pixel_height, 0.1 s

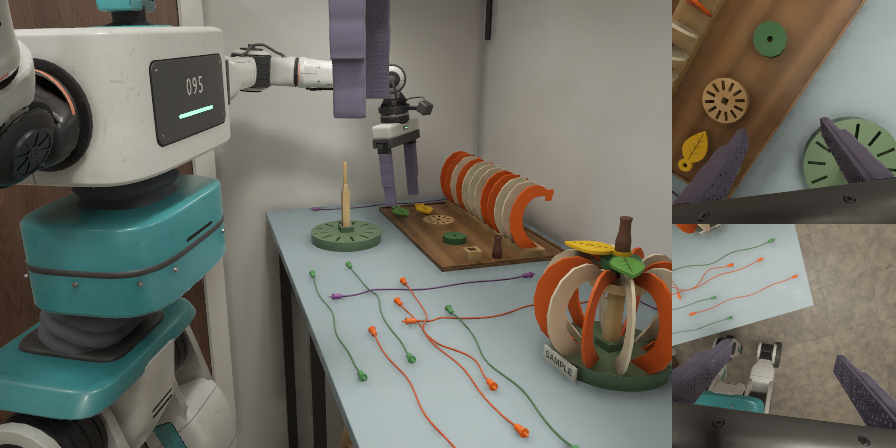R 24 55 547, 0 100 0, -21 0 -98, 128. L 142 363 1346, 10 99 -3, -58 3 -82, 90. Base. Camera 459, -1 30 95, 100 2 0

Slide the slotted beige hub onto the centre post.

R364092404 L422195084497473495499 B500500500
